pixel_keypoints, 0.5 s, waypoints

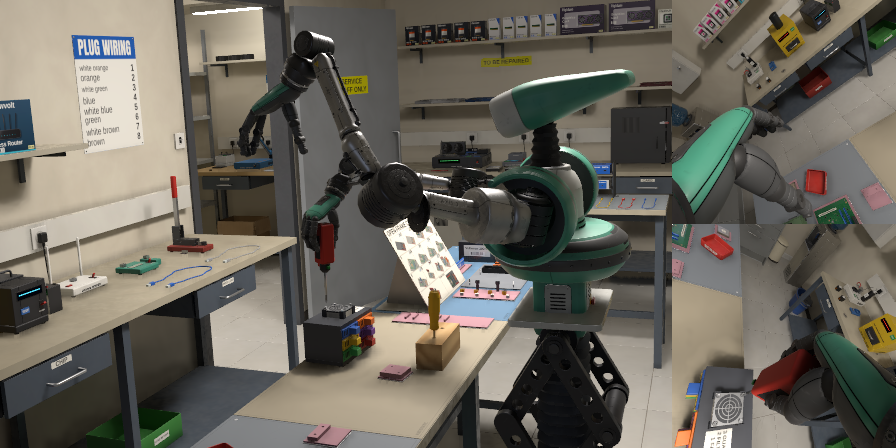R -33 57 2231, 7 98 17, -82 15 -55, 35, tips 18 21 124, 22 71 125, 5 71 124, -12 62 121, -28 67 109. L -119 -151 1665, 6 98 18, 92 2 -40, 96, tips 15 12 123, 21 -106 124, 4 -106 125, -13 -107 122, -28 -104 102. Base. Camera 763, -6 -98 -18

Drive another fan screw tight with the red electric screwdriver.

R484466499493530497481534501t505555470i498465485m500480492r501503501l500500500 L437296500 B500500500
